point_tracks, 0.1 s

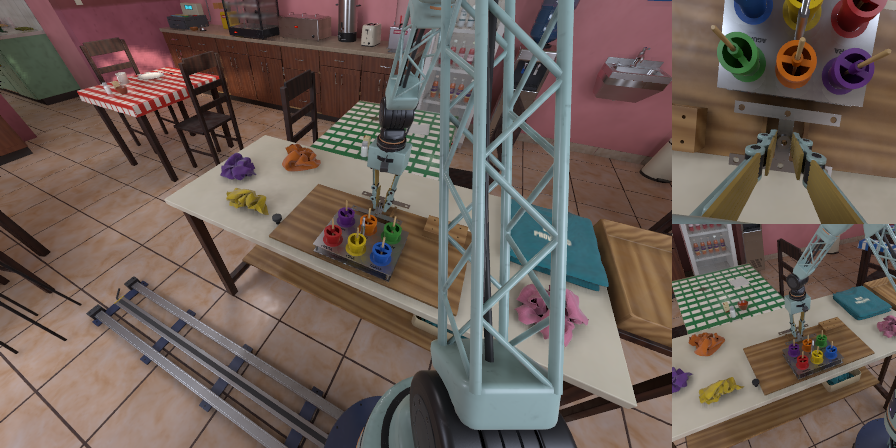R 172 -78 976, 0 71 70, -88 -33 33, 27. Base. Head -22 44. Camera 700, 0 -71 -70
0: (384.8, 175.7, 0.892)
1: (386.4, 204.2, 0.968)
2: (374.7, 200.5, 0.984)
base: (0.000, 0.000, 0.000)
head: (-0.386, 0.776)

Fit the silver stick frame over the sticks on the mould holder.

0: (386.0, 164.0, 0.850)
1: (384.1, 193.7, 0.931)
2: (378.8, 192.1, 0.938)
head: (-0.384, 0.777)
